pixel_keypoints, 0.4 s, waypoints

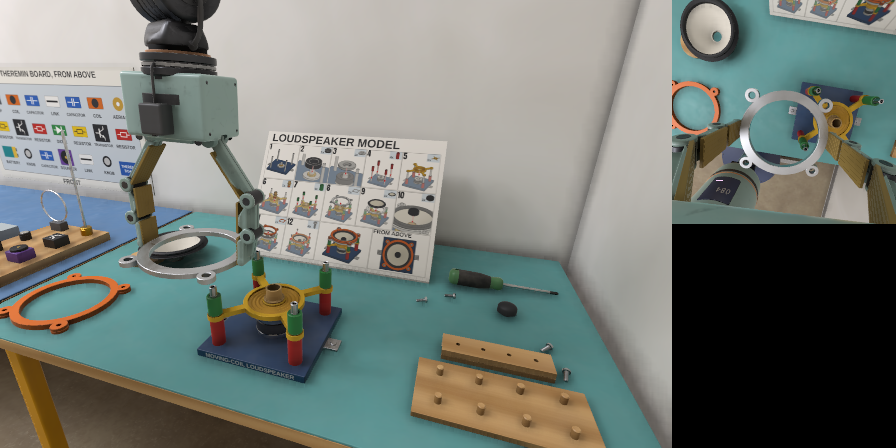R -210 35 545, -5 94 33, 96 14 -25, 155. Camera 375, 2 -93 -36

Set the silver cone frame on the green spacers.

R427426491380534492483560484
